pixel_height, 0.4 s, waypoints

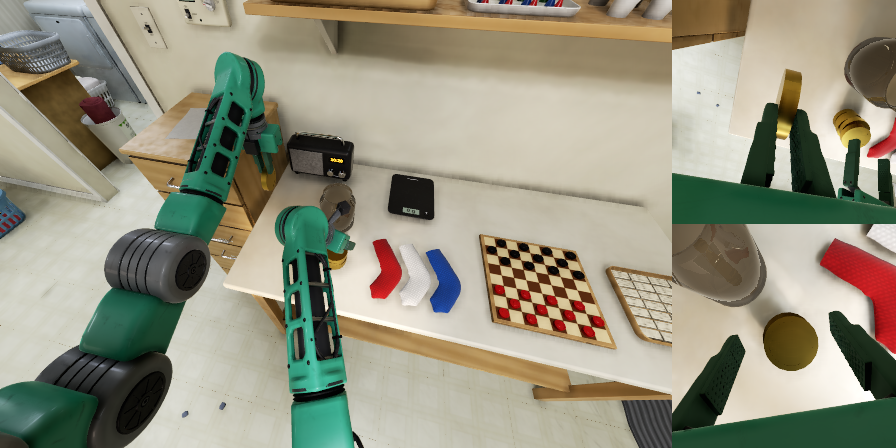R 3 566 375, 27 84 46, 86 0 -51, 87. L -195 453 525, 0 100 0, 99 0 -17, 14. Base. Camera 697, 0 80 60, 100 0 0

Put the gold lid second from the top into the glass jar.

R336240120500500500505 L266171244500500500486
